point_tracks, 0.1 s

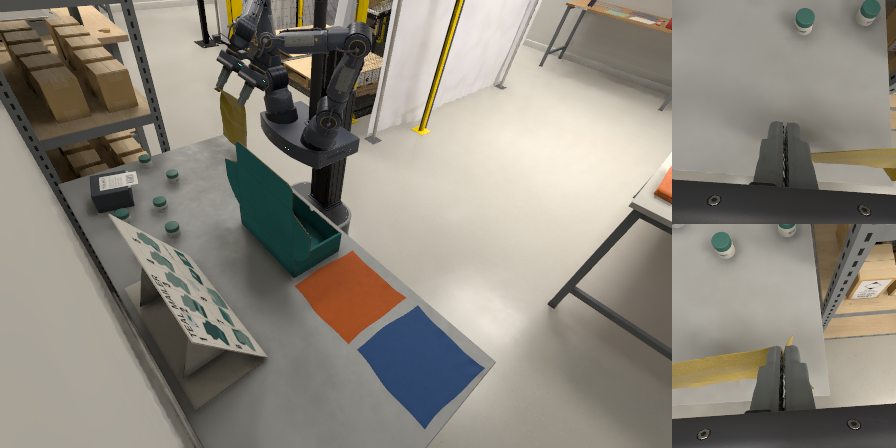R -456 -547 1404, -50 83 26, -67 -56 49, 2. L -349 -451 1317, -51 82 25, -67 -56 48, 1. Base. Camera 885, 10 -72 -69
0: (232.3, 55.2, 1.373)
1: (220.6, 85.1, 1.398)
2: (217.8, 83.0, 1.409)
10: (255.2, 70.4, 1.286)
11: (238.9, 99.5, 1.322)
12: (242.1, 101.9, 1.311)
base: (0.000, 0.000, 0.000)

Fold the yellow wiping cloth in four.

0: (232.2, 55.3, 1.373)
1: (220.4, 85.0, 1.399)
2: (217.8, 83.1, 1.409)
10: (255.2, 70.6, 1.286)
11: (239.1, 99.9, 1.322)
12: (242.1, 102.0, 1.312)
